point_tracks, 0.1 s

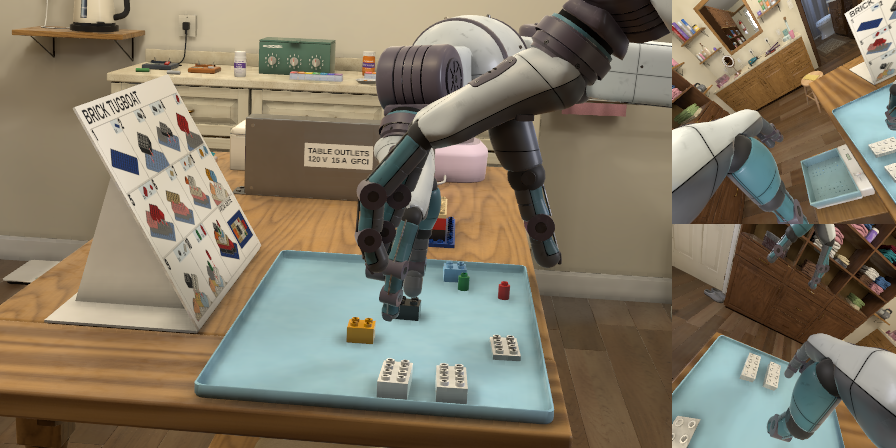R 73 74 1231, -3 98 22, -33 20 -93, 46, tips 21 13 153, 22 103 155, 9 54 92. L 104 19 923, -3 97 23, 100 1 8, 119, tips 22 14 152, 30 -130 154, 6 -130 154. Base. Camera 438, 4 -97 -23
0: (406.2, 183.4, 1.204)
1: (409.1, 283.4, 1.261)
2: (392.8, 298.5, 1.200)
3: (0.021, 0.013, 0.153)
4: (0.022, 0.103, 0.155)
5: (0.009, 0.054, 0.092)
10: (469.5, 100.2, 0.896)
11: (543.6, 246.6, 0.929)
12: (377.1, 244.4, 0.918)
13: (0.022, 0.014, 0.152)
14: (0.030, -0.130, 0.154)
15: (0.006, -0.130, 0.154)
base: (0.000, 0.000, 0.000)

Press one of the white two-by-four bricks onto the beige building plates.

0: (403.5, 204.6, 1.164)
1: (402.3, 306.9, 1.221)
2: (391.7, 324.1, 1.159)
3: (0.022, 0.012, 0.153)
4: (0.021, 0.103, 0.155)
10: (469.3, 100.5, 0.896)
11: (543.3, 246.9, 0.929)
12: (376.7, 244.6, 0.918)
